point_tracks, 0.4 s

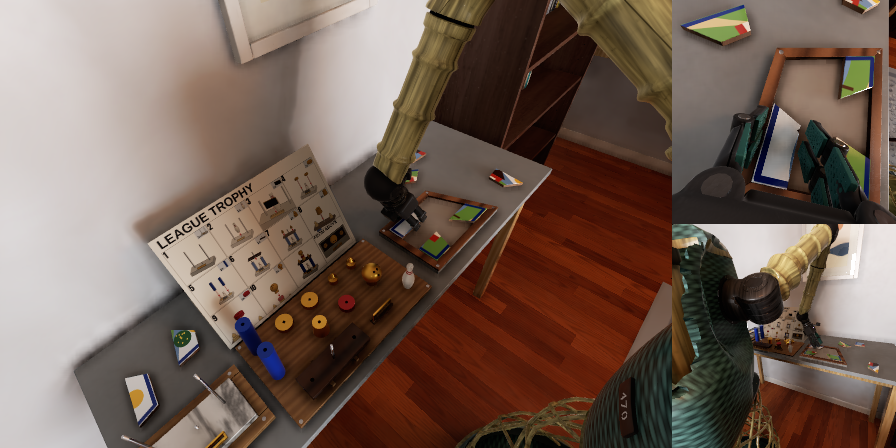R 203 -22 966, 43 30 85, 69 50 -52, 52. Camera 755, -8 -67 -74
0: (396.5, 199.3, 0.864)
1: (398.3, 208.7, 0.985)
2: (419.1, 221.3, 0.948)

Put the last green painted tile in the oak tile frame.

0: (399.7, 187.2, 0.856)
1: (397.2, 199.8, 0.978)
2: (419.6, 210.9, 0.944)
